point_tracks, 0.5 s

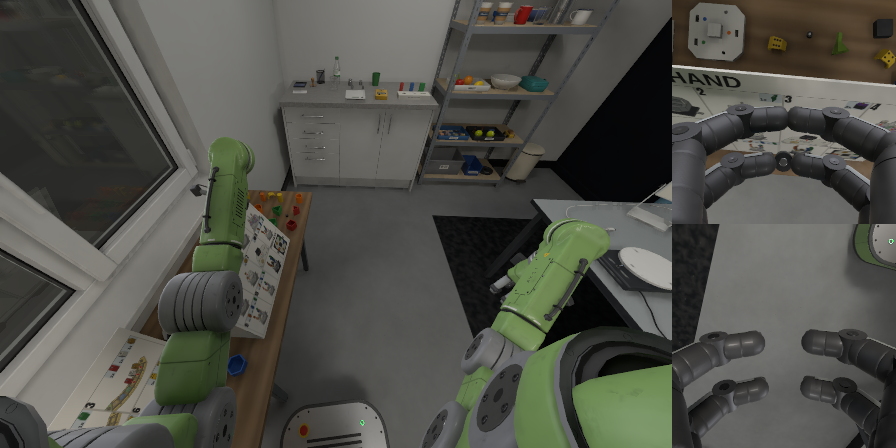R 493 204 648, 0 69 73, -94 25 -24, 23, tips 18 -19 131, 18 19 130, -18 19 130, -18 -19 130. L -326 12 670, -38 64 67, -1 -72 69, 0, tips 19 8 130, 18 -5 130, -18 -13 130, -18 13 130. Base. Camera 801, 0 -69 -73
0: (532.3, 271.7, 0.561)
1: (511.1, 291.2, 0.653)
2: (500.0, 296.0, 0.643)
3: (0.018, -0.019, 0.131)
4: (0.018, 0.019, 0.130)
5: (-0.018, 0.019, 0.130)
6: (-0.018, -0.019, 0.130)
10: (228.4, 198.5, 0.590)
11: (227.2, 224.6, 0.677)
12: (225.0, 229.6, 0.663)
13: (0.019, 0.008, 0.130)
14: (0.018, -0.005, 0.130)
15: (-0.018, -0.013, 0.130)
16: (-0.018, 0.013, 0.130)
base: (0.000, 0.000, 0.000)

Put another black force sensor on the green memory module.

0: (532.2, 271.6, 0.561)
1: (511.1, 291.1, 0.653)
2: (499.8, 295.9, 0.643)
6: (-0.018, -0.020, 0.130)
10: (228.2, 198.5, 0.590)
11: (227.1, 224.7, 0.677)
12: (224.9, 229.6, 0.663)
13: (0.019, 0.007, 0.129)
14: (0.018, -0.002, 0.129)
15: (-0.018, -0.010, 0.129)
16: (-0.018, 0.010, 0.129)
base: (-0.026, 0.000, 0.200)
